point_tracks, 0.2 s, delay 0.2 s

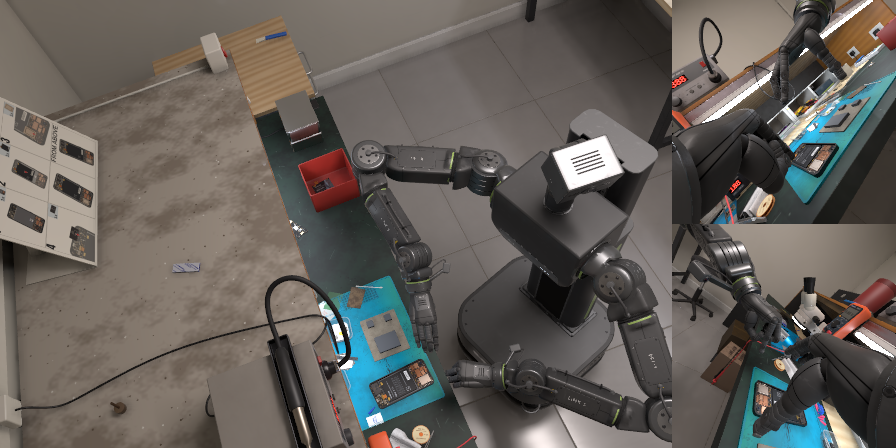R 242 275 1594, 18 76 62, 3 63 -78, 81, tips 13 -12 103, 18 91 104, 3 92 104, -10 92 101, -24 89 84. L 290 376 1576, -48 36 80, 87 35 36, 0, tips 18 -37 68, 15 -38 104, 5 -37 63, -8 -34 56, -19 -32 50. Base. Camera 1657, -16 -50 -85
0: (425.8, 298.9, 1.519)
1: (427.3, 316.4, 1.633)
2: (433.2, 346.7, 1.555)
3: (0.013, -0.012, 0.103)
4: (0.018, 0.091, 0.104)
5: (0.003, 0.092, 0.104)
6: (-0.010, 0.092, 0.101)
7: (-0.024, 0.089, 0.084)
10: (482.1, 364.1, 1.480)
11: (453.6, 373.9, 1.579)
12: (447.2, 371.8, 1.572)
13: (0.018, -0.037, 0.068)
14: (0.015, -0.038, 0.104)
15: (0.005, -0.037, 0.063)
16: (-0.008, -0.034, 0.056)
17: (-0.019, -0.032, 0.050)
base: (0.000, 0.000, 0.000)

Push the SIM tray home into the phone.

done
